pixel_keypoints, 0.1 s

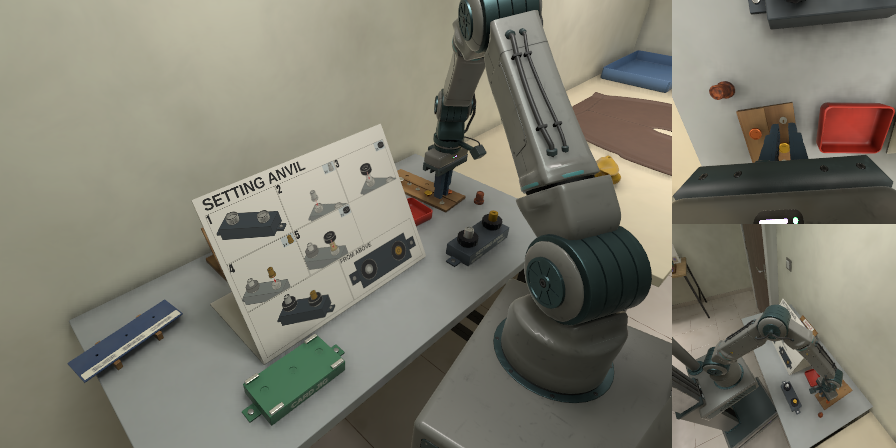R 263 -81 1131, 2 81 59, -75 40 -52, 12. Base. Camera 647, -2 -81 -59

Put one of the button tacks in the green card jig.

R609391506607453506599460506 B500500500
